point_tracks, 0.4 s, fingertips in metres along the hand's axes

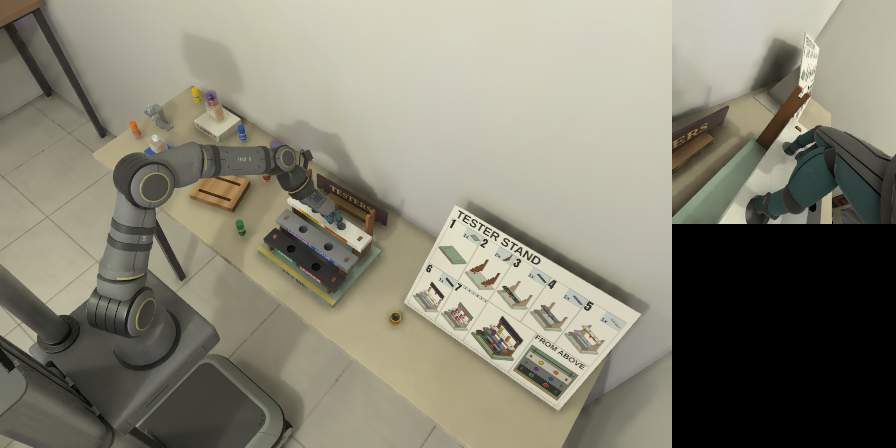R -20 -15 1272, 10 44 89, 78 52 -35, 37, tips 13 6 105, 13 73 106, 5 38 53. Base. Camera 1171, 0 -56 -83
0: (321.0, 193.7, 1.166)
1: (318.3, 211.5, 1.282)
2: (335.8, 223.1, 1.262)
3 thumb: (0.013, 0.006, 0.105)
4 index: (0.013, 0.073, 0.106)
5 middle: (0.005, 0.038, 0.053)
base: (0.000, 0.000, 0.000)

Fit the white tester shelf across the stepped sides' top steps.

0: (321.3, 194.2, 1.167)
1: (317.4, 211.2, 1.285)
2: (337.2, 224.3, 1.263)
3 thumb: (0.013, 0.000, 0.105)
4 index: (0.013, 0.078, 0.105)
